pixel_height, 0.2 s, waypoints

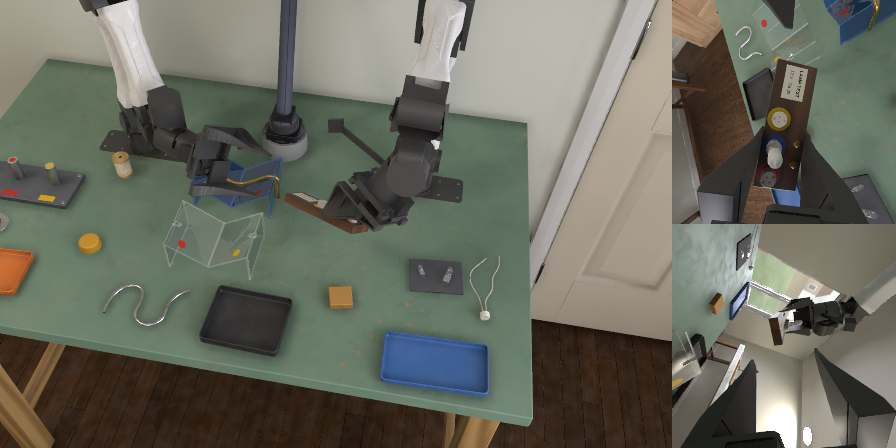R -114 840 841, 82 -6 -58, 30 -81 50, 75. L 22 829 749, -53 83 -19, 59 52 62, 49. Camera 1012, 2 76 65, 100 -3 0

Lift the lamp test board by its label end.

R258173172500500500500 L331208186499500502490
